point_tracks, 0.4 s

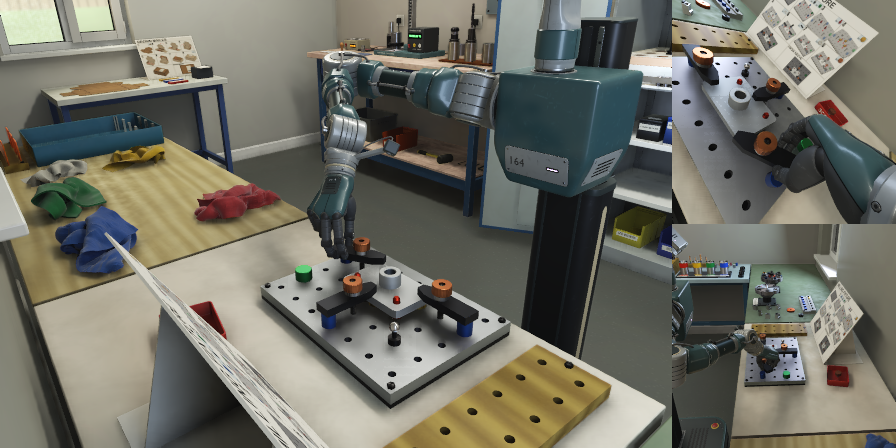R 17 45 970, 16 93 34, -44 37 -82, 24, tips 14 29 124, 24 67 125, 6 68 125, -10 43 56, -22 42 51. Base. Camera 484, -4 -91 -41
0: (333.5, 187.0, 0.930)
1: (348.5, 242.2, 0.988)
2: (338.7, 251.6, 0.952)
3: (0.014, 0.029, 0.124)
4: (0.024, 0.067, 0.125)
5: (0.006, 0.068, 0.125)
6: (-0.010, 0.043, 0.056)
7: (-0.022, 0.042, 0.051)
base: (0.000, 0.000, 0.000)

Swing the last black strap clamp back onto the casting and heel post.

0: (334.6, 185.3, 0.933)
1: (348.1, 242.3, 0.984)
2: (340.4, 248.3, 0.962)
3: (0.019, 0.063, 0.109)
4: (0.021, 0.049, 0.119)
5: (0.005, 0.049, 0.117)
6: (-0.011, 0.042, 0.056)
7: (-0.021, 0.041, 0.052)
